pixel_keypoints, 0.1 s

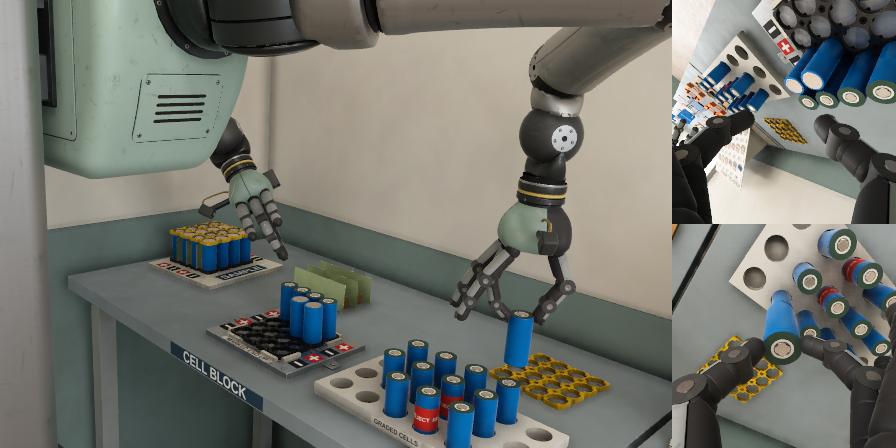R 245 114 922, -9 96 25, -100 -9 1, 26, tips 0 -24 144, 23 82 144, 0 19 146, -23 82 143. L -100 40 1206, 45 85 -26, 9 25 97, 47, tips 0 33 145, 23 -101 131, 0 -31 147, -23 -102 129. Base. Camera 511, 5 -97 -25

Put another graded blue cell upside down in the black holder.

R666483524659610529637605529t500524490i500497501m500464481r500497502 L405448513442536505432518503t500500500i500498498m500501500r500500500 B500500500
